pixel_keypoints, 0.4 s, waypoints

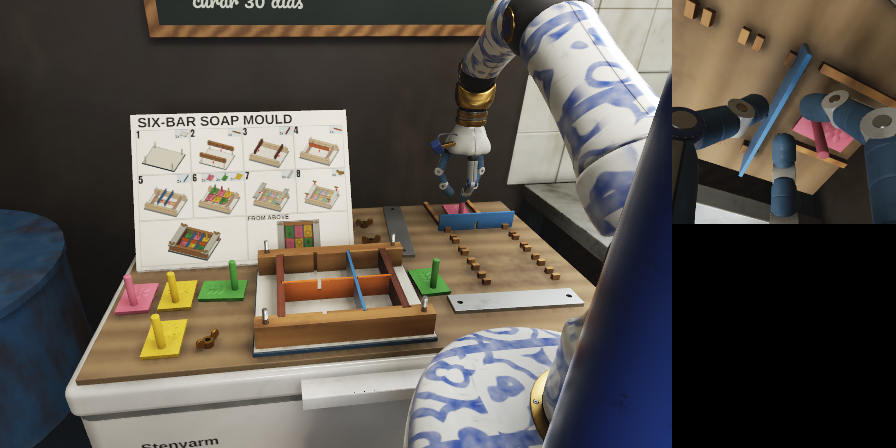R 270 -69 956, 0 89 45, -7 -45 89, 26, tips 0 -21 147, 18 10 146, -18 11 146. Base. Camera 1336, 1 -89 -46

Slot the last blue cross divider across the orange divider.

R631385520628470520620457519t500500500i500500500m500500500 B500500500
